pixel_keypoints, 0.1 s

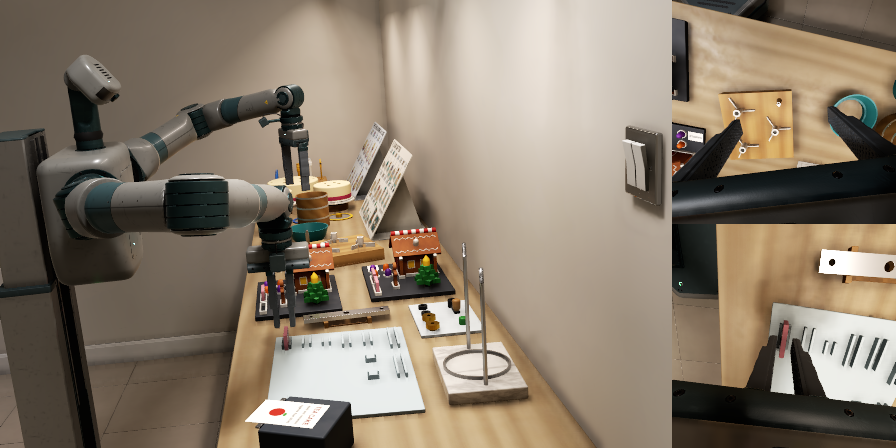R -110 207 1676, 8 97 23, 100 -8 1, 21. L -116 -122 2359, 8 97 23, -40 -18 90, 128. Base. Camera 643, -8 -97 -23

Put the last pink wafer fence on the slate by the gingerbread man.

R444578503440659503459656503 L457379500 B500500500
